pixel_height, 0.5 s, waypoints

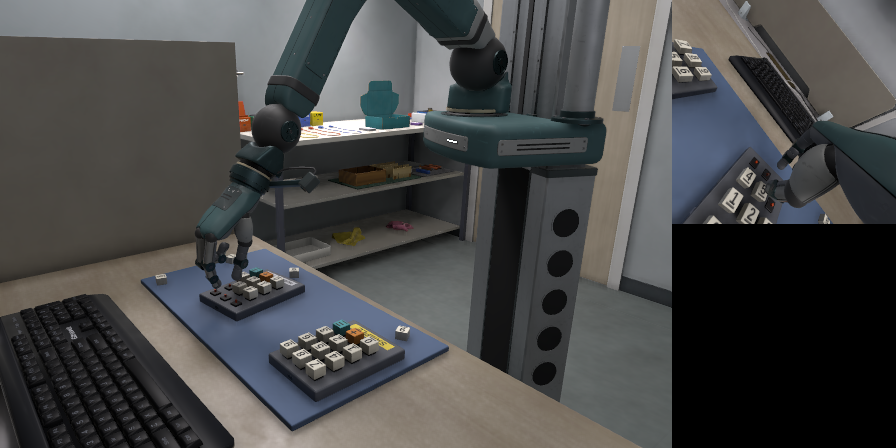R -167 304 703, -4 100 9, -68 3 -73, 10, tips 16 29 124, 16 65 126, 6 43 74. Camera 365, 0 30 95, 100 0 0

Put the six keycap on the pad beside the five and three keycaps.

R228267071500511490503t499498500i500501500m500500499
